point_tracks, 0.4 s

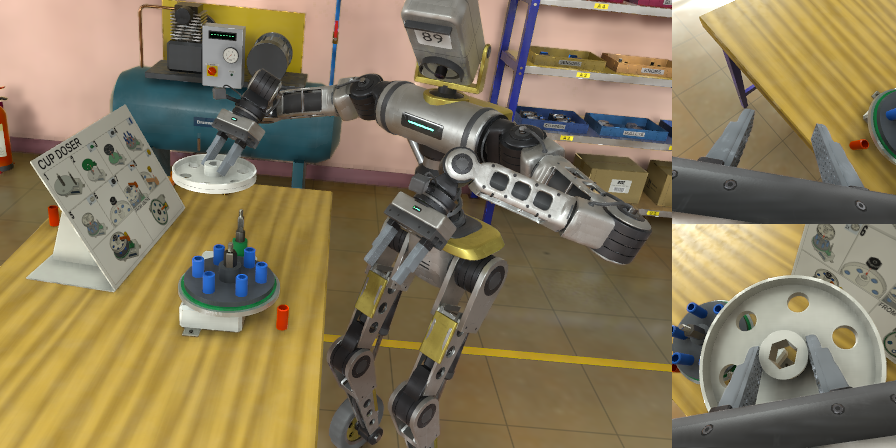R -264 -128 1392, -51 85 -11, -73 -36 58, 45. L 82 71 1059, -60 80 -6, -61 -40 69, 60. Base. Camera 761, 9 -89 -44
0: (243.0, 118.7, 1.405)
1: (223.6, 169.2, 1.373)
2: (205.2, 160.1, 1.411)
10: (427.1, 208.2, 1.066)
11: (369.1, 255.3, 1.086)
12: (400.9, 276.8, 1.031)
base: (0.000, 0.000, 0.000)

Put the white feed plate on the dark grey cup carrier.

0: (243.1, 119.5, 1.400)
1: (222.7, 169.7, 1.371)
2: (206.7, 162.0, 1.402)
10: (427.0, 208.3, 1.066)
11: (369.0, 255.4, 1.086)
12: (400.9, 276.9, 1.031)
